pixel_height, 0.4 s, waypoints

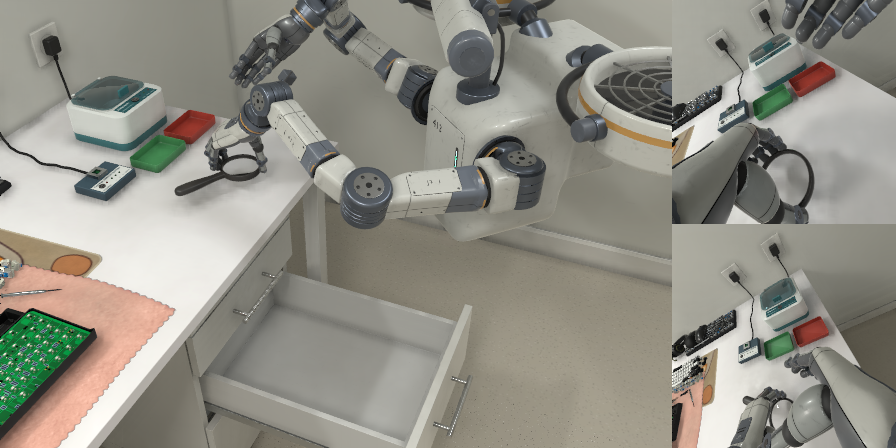R -179 603 1261, -42 50 -76, -64 42 64, 96, tips 15 -12 123, 21 106 124, 4 106 125, -13 107 122, -28 104 102. L -207 767 1188, 5 99 16, 92 2 -38, 76, tips 15 -1 124, 21 -91 125, 4 -93 125, -13 -89 122, -27 -88 109. Camera 1253, -1 62 79, 100 2 0

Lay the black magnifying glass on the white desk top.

R250071650 L241175450499500500485t500461496i499523499m500513500r500506500l500500500
